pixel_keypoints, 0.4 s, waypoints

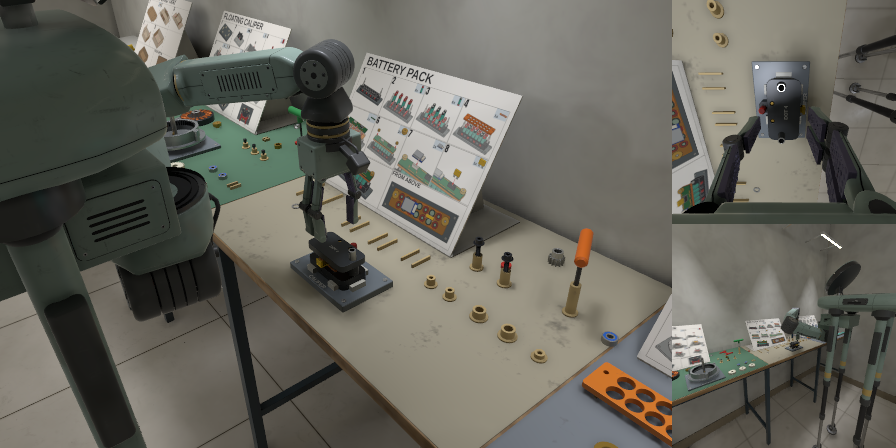R -3 -6 887, 5 86 51, -82 33 -47, 60. Base. Camera 572, -5 -85 -52

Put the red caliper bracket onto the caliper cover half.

R493391500 B500512500
